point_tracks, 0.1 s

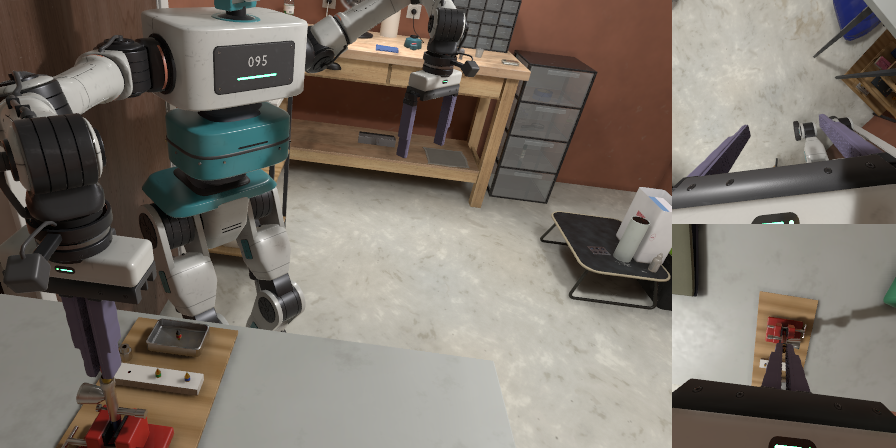R -265 158 543, -10 84 52, -99 -13 2, 7. L 196 -181 1095, -10 85 52, -72 30 -62, 128. Camera 629, 10 -85 -52
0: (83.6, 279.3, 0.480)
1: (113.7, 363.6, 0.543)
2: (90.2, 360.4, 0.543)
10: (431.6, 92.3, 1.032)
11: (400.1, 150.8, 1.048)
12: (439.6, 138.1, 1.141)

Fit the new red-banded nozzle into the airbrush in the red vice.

0: (84.2, 282.4, 0.482)
1: (111.2, 365.6, 0.545)
2: (93.8, 363.3, 0.545)
10: (431.6, 92.3, 1.032)
11: (400.1, 150.8, 1.048)
12: (439.6, 138.0, 1.141)
